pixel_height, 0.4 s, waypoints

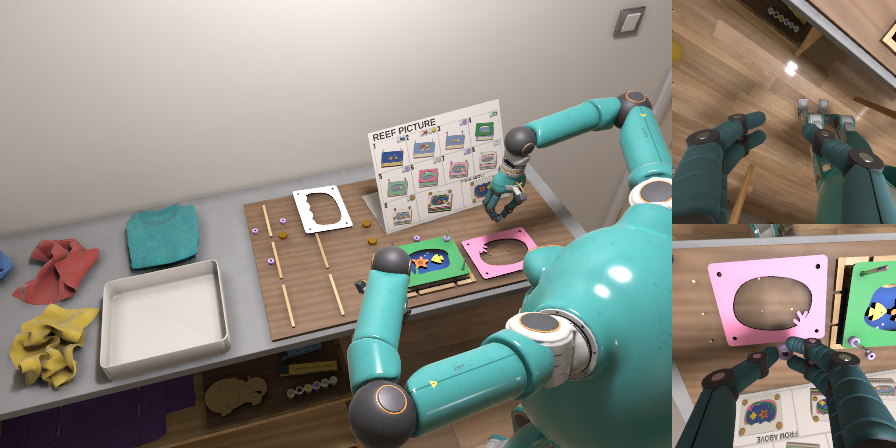R 403 1037 1065, -4 100 -3, -97 -5 -26, 7, tips 0 -14 145, 12 10 146, -12 10 146. L 72 989 649, 0 100 0, 71 0 70, 38, tips 0 28 145, 12 -27 147, -12 -27 147. Base. Camera 1174, -3 71 71, 100 4 0

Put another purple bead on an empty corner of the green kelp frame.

R480232144500500499493t500510495i500492498m500491496 L386337185500500500500t500500500i500500499m500500499 B500500500
